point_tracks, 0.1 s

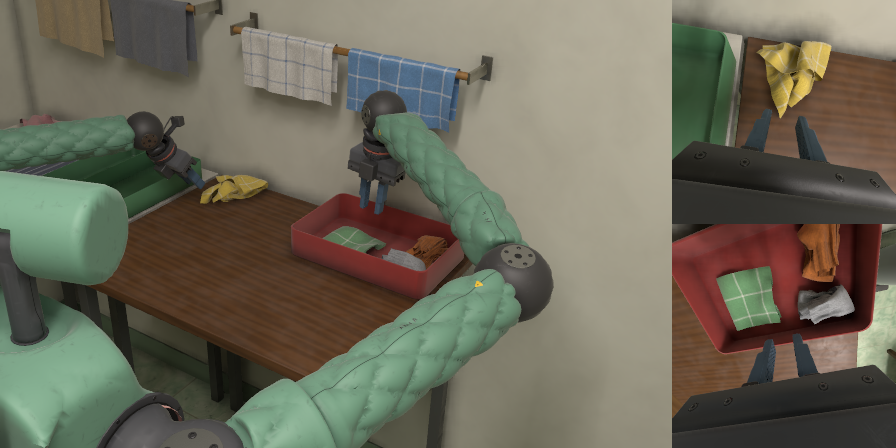R 75 -41 1615, -9 85 52, 83 36 -44, 26. L -352 -107 1904, 40 50 77, 75 30 -59, 35. Camera 903, 2 -88 -48
0: (377.7, 152.3, 1.552)
1: (361.6, 199.8, 1.625)
2: (380.0, 207.4, 1.605)
10: (165.0, 152.2, 1.812)
11: (199.9, 182.8, 1.888)
12: (185.7, 176.9, 1.920)

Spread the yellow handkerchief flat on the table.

0: (377.7, 152.3, 1.552)
1: (361.6, 199.9, 1.625)
2: (380.0, 207.4, 1.605)
10: (165.3, 158.7, 1.813)
11: (201.1, 186.2, 1.894)
12: (185.0, 182.4, 1.923)
